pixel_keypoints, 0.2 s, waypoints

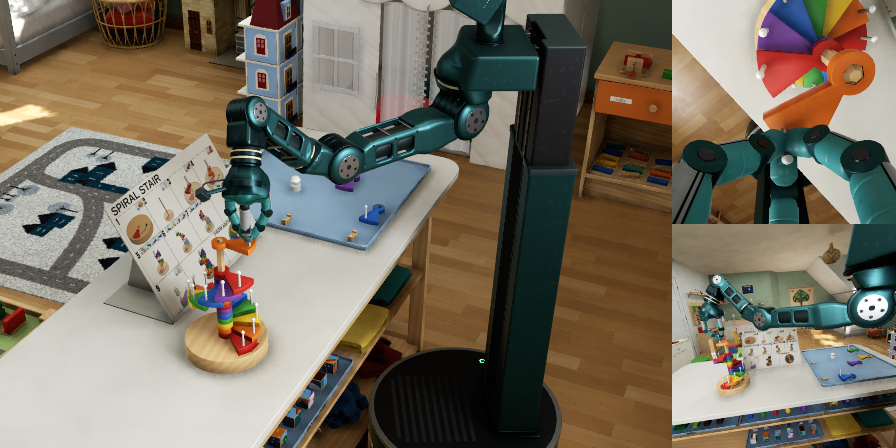R -175 19 1915, -1 82 57, 2 -57 82, 0, tips 0 -6 152, 7 4 152, -7 4 152. Base. Camera 1327, 1 -85 -52

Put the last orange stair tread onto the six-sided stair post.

R410450506412531504413520507t500512494i483494489m517491489 B500500500
